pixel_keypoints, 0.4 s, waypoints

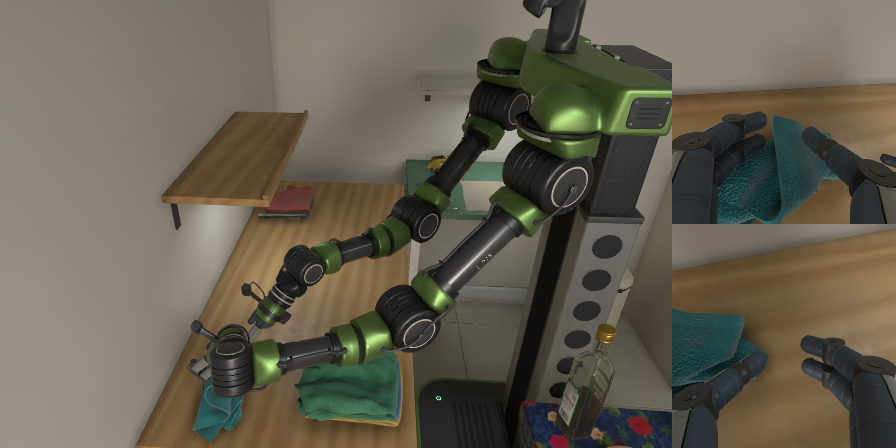R -207 259 1205, -51 56 66, 32 -59 74, 31, tips 0 -24 145, 12 23 147, -12 23 147. L -283 285 1063, -58 36 73, 40 -66 64, 32, tips 0 25 146, 12 -24 146, -12 -24 147. Base. Camera 891, -1 -86 -51

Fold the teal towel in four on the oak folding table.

R433632499407677497418651501t500499501i500501500m500500500 L382685503372683508356717507t500500500i500500500m500500500 B500500500
